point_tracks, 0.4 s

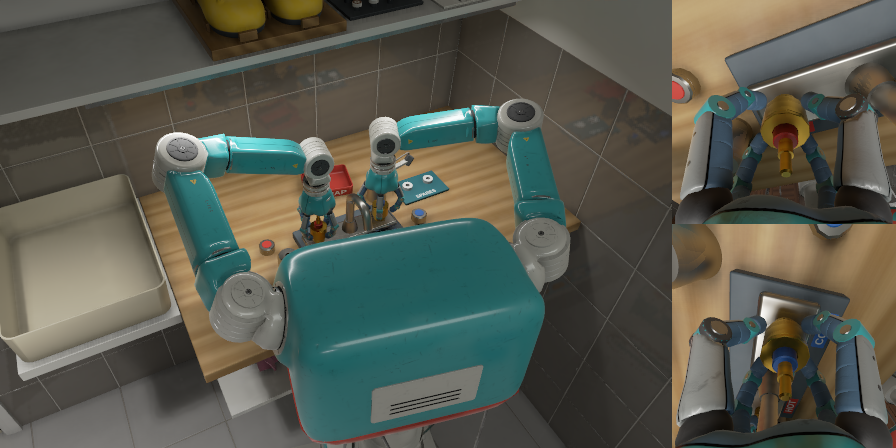R 110 -42 1414, 1 71 70, -11 70 -71, 47, tips 0 -30 123, 30 0 123, 0 30 123, -30 0 123. L -43 11 1361, 1 71 70, 61 -56 56, 46, tips 0 30 123, 30 0 124, 0 -30 123, -30 0 123. Base. Camera 1857, 0 -71 -70
0: (381.5, 168.6, 1.330)
1: (379.8, 197.2, 1.438)
2: (378.4, 215.2, 1.391)
3: (0.000, -0.030, 0.123)
4: (0.030, 0.000, 0.123)
5: (0.000, 0.030, 0.123)
6: (-0.030, 0.000, 0.123)
10: (315.5, 189.9, 1.277)
11: (325.5, 219.7, 1.380)
12: (308.4, 235.3, 1.343)
13: (0.000, 0.030, 0.123)
14: (0.030, 0.000, 0.124)
15: (0.000, -0.030, 0.123)
16: (-0.030, 0.000, 0.123)
base: (0.000, 0.000, 0.000)

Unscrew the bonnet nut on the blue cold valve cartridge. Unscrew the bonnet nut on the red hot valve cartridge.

0: (381.4, 169.1, 1.329)
1: (390.2, 201.5, 1.426)
2: (368.0, 211.2, 1.402)
3: (0.000, -0.029, 0.123)
6: (-0.029, 0.000, 0.123)
10: (316.2, 190.2, 1.277)
11: (331.4, 227.3, 1.362)
12: (303.9, 228.1, 1.360)
14: (0.029, 0.000, 0.124)
15: (0.000, -0.029, 0.123)
